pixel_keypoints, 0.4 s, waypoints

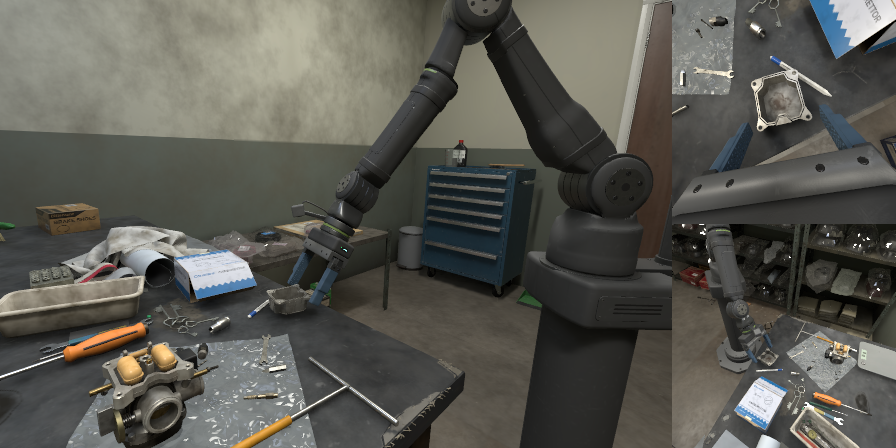R -63 131 696, -48 87 -9, -50 -19 84, 96. Camera 313, 2 -98 -21

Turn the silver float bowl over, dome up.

R496517500477606520460584482
